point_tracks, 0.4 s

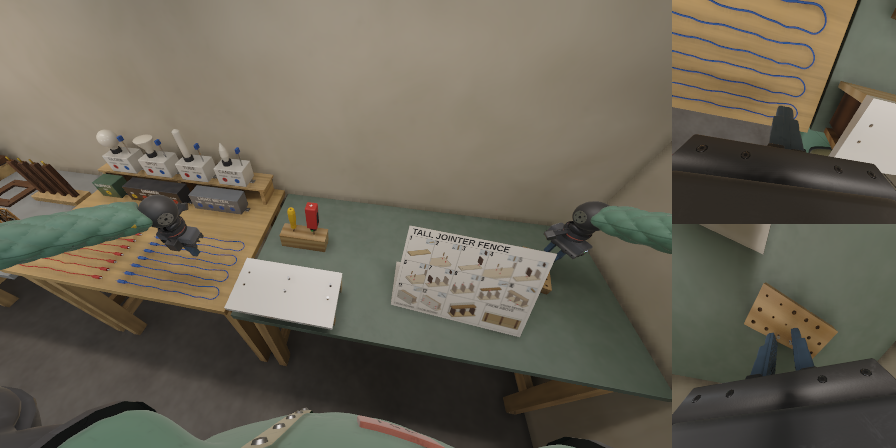R 753 117 893, 0 67 74, -33 -70 63, 21. L -468 93 837, 2 61 79, 98 13 -12, 0. Base. Camera 863, 0 -68 -74
0: (571.1, 234.5, 0.804)
1: (552.7, 260.7, 0.880)
2: (542.6, 251.6, 0.906)
10: (175.1, 229.8, 0.742)
11: (196.7, 251.5, 0.836)
12: (191.2, 250.6, 0.838)
base: (0.000, 0.000, 0.000)

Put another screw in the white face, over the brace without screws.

0: (576.2, 245.7, 0.835)
1: (558.0, 270.1, 0.911)
2: (548.1, 261.0, 0.937)
10: (175.3, 229.7, 0.741)
11: (196.8, 251.4, 0.835)
12: (191.3, 250.6, 0.838)
